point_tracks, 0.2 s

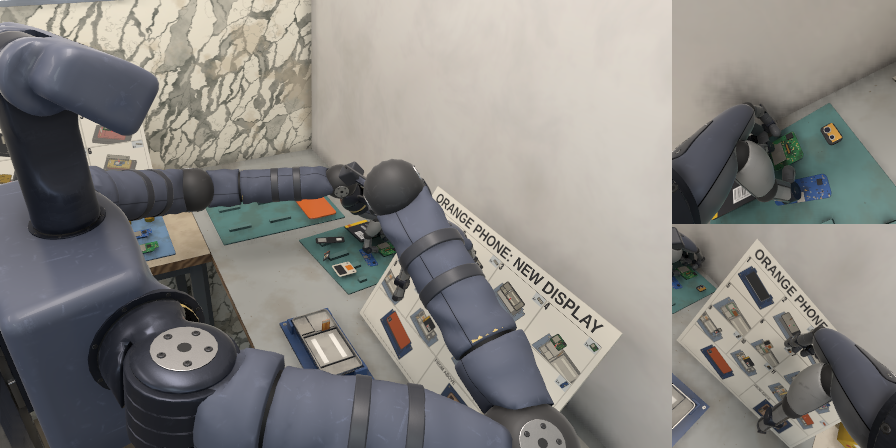R 137 82 824, -2 84 54, 78 -33 54, 96, tips 15 -12 123, 21 106 124, 4 106 125, -13 107 122, -28 104 102. L 117 62 1278, 5 90 44, -86 26 -43, 28, tips 16 -17 107, 16 -76 108, 6 -44 75, -10 -40 66, -22 -39 59. Base. Camera 749, 2 -84 -54
0: (435.0, 209.4, 0.759)
1: (398.0, 292.2, 0.792)
2: (450.7, 263.1, 0.855)
3: (0.015, -0.012, 0.123)
4: (0.021, 0.106, 0.124)
5: (0.004, 0.106, 0.125)
6: (-0.013, 0.107, 0.122)
7: (-0.028, 0.104, 0.102)
10: (384.1, 202.8, 1.226)
11: (376.3, 252.2, 1.268)
12: (393.0, 246.5, 1.289)
13: (0.016, -0.017, 0.107)
14: (0.016, -0.076, 0.108)
15: (0.006, -0.044, 0.075)
16: (-0.010, -0.040, 0.066)
17: (-0.022, -0.039, 0.059)
base: (0.000, 0.000, 0.000)

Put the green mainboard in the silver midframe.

0: (435.0, 209.3, 0.759)
1: (398.0, 292.1, 0.793)
2: (450.6, 263.0, 0.855)
10: (384.1, 202.8, 1.226)
11: (377.5, 251.8, 1.270)
12: (391.8, 246.9, 1.287)
13: (0.017, -0.022, 0.107)
14: (0.017, -0.071, 0.108)
16: (-0.010, -0.040, 0.067)
17: (-0.021, -0.039, 0.059)
